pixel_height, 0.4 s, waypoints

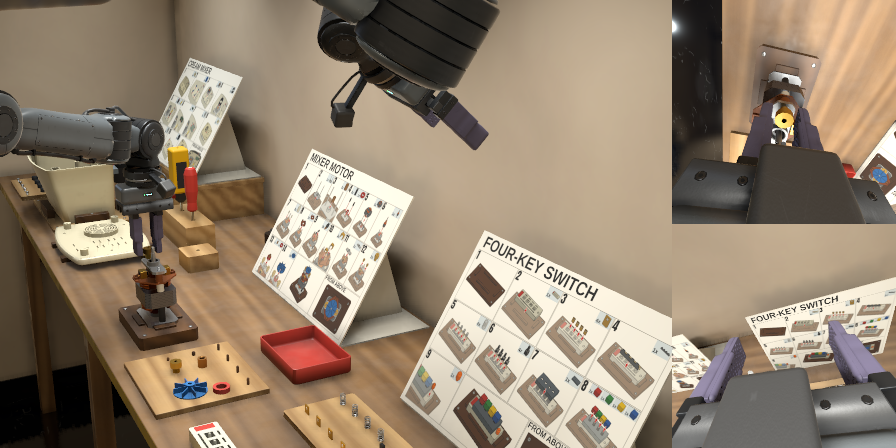R 153 243 1172, 66 65 37, 42 9 -90, 94. L -354 564 1607, 0 100 0, 88 0 48, 26. Base. Camera 720, 0 31 95, 100 0 0

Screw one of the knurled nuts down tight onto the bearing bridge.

R453124476 L146245157500403501500 B500499501
